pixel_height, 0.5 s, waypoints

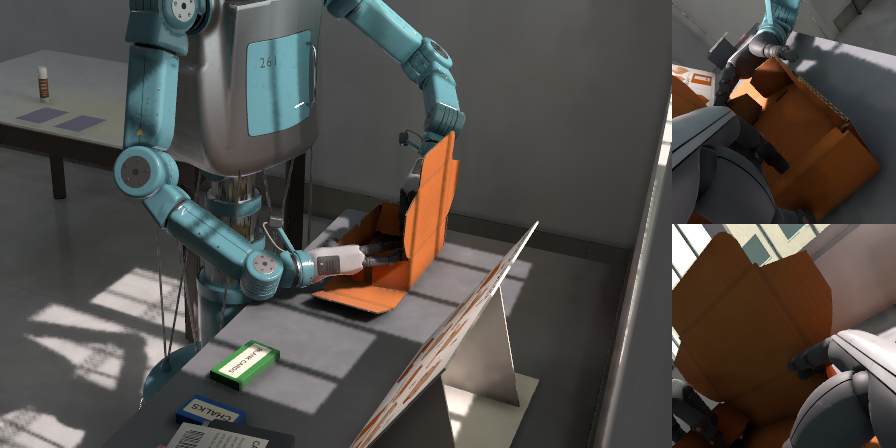R 91 700 1412, 49 14 86, 87 -18 -47, 96, tips 15 -20 119, 21 112 121, 4 113 121. L 188 724 1562, -2 100 -6, 42 6 91, 25, tips 15 -23 125, 15 -80 126, 6 -45 71. Base. Camera 763, 2 42 91, 100 -5 0

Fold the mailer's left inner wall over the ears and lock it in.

R365245061501500501500t500500500i501503497m497499500 L409226032501500500492t500498499i500511499m500501506 B500500500
